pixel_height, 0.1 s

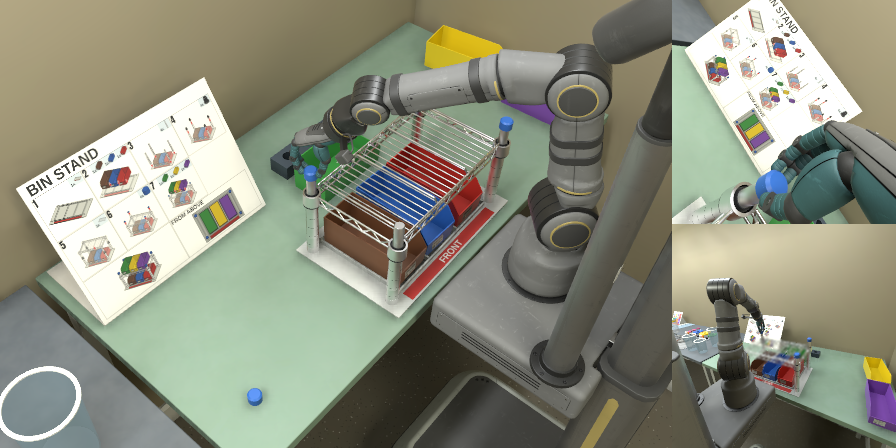R -40 914 955, 0 100 0, -90 0 44, 19, tips 12 23 104, 18 55 105, 3 54 105. Base. Camera 1146, 1 74 67, 100 -1 0

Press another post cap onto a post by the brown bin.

R309169231500500500484t501513496i500493498m500494498 B500500500
